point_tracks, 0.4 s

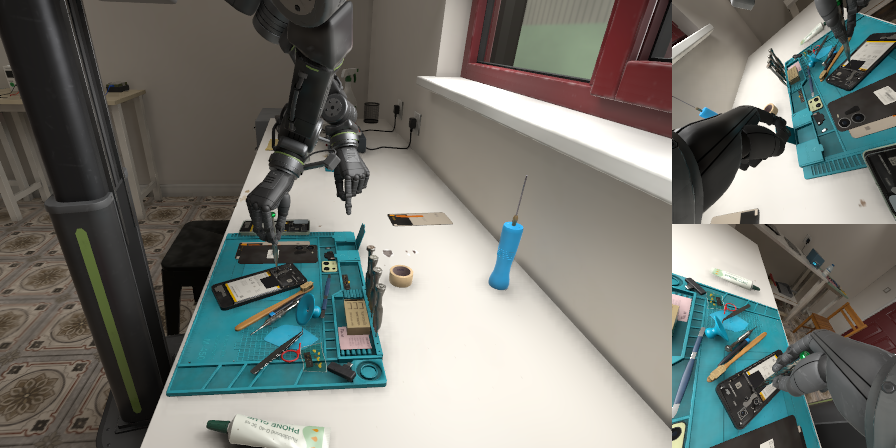R -111 23 685, 0 91 40, -59 33 -74, 1, tips 11 32 104, 20 47 106, 5 45 105, -8 34 52, -18 34 47. L 19 -51 850, -8 89 44, -38 -43 82, 0, tips 28 -65 79, 24 -89 104, 5 -33 54, -8 -32 49, -18 -31 46. Base. Camera 1180, 2 -89 -45
0: (269.0, 171.5, 0.636)
1: (277.6, 233.7, 0.693)
2: (269.4, 237.8, 0.677)
3: (0.011, 0.032, 0.104)
4: (0.020, 0.047, 0.106)
5: (0.005, 0.045, 0.105)
6: (-0.008, 0.034, 0.052)
7: (-0.018, 0.034, 0.047)
10: (348.2, 147.8, 0.797)
11: (341.6, 198.5, 0.858)
12: (345.1, 201.9, 0.841)
13: (0.028, -0.065, 0.079)
14: (0.024, -0.089, 0.104)
15: (0.005, -0.033, 0.054)
16: (-0.008, -0.032, 0.049)
17: (-0.018, -0.031, 0.046)
base: (0.000, 0.000, 0.000)

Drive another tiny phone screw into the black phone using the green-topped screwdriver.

0: (268.4, 174.5, 0.638)
1: (276.9, 236.4, 0.694)
2: (269.1, 240.3, 0.679)
3: (0.012, 0.036, 0.103)
4: (0.020, 0.044, 0.105)
5: (0.005, 0.044, 0.104)
10: (348.2, 147.7, 0.797)
11: (341.5, 198.4, 0.858)
12: (345.1, 201.9, 0.841)
14: (0.024, -0.092, 0.102)
